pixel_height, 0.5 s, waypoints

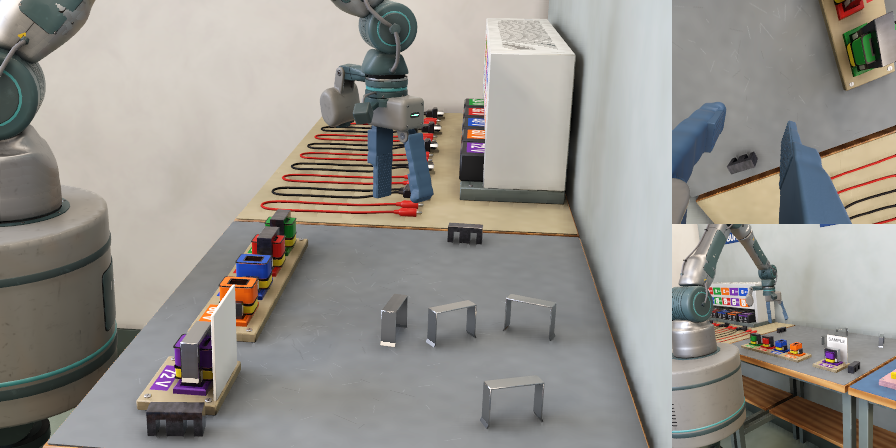R 77 382 1419, 0 100 0, -67 0 75, 68. Camera 481, 0 29 96, 100 0 0

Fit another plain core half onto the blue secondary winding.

R438187091500447499500
